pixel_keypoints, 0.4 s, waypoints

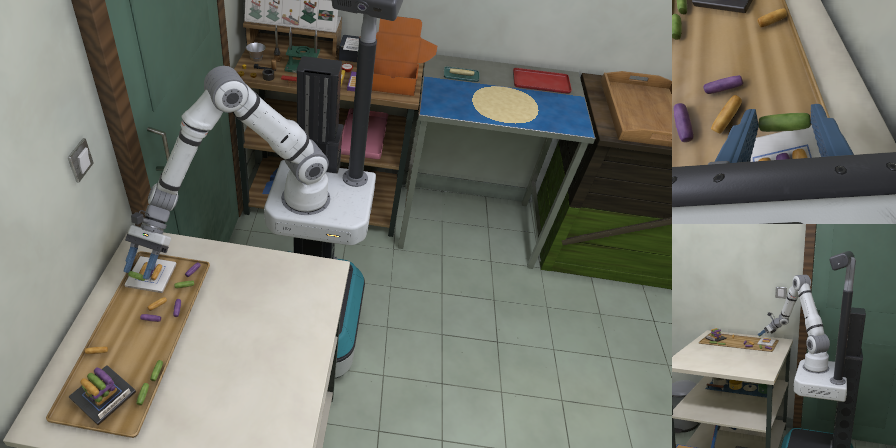R -564 135 1633, -30 95 -9, -94 -28 18, 51. Base. Camera 2180, 5 -71 -71

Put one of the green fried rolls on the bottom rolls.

R320489519323553522302547518 B500500500
